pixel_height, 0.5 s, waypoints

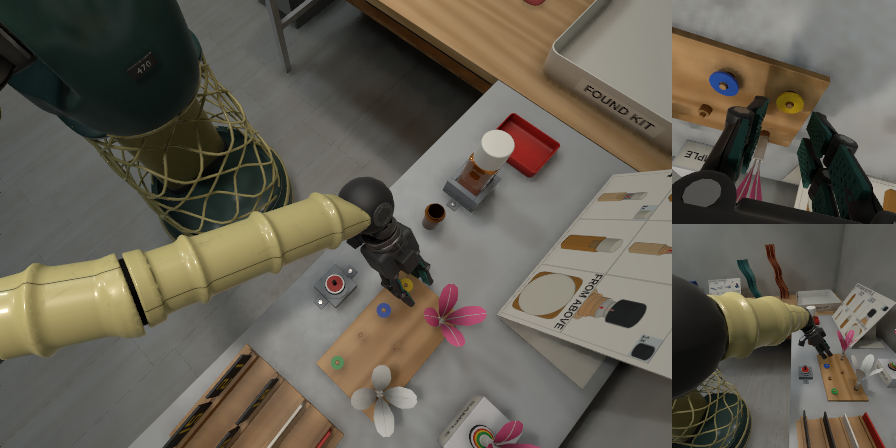R 106 728 136, 38 85 -36, 69 0 73, 43. Camera 784, -5 94 34, 100 5 0

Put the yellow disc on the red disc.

R411285046500500499500
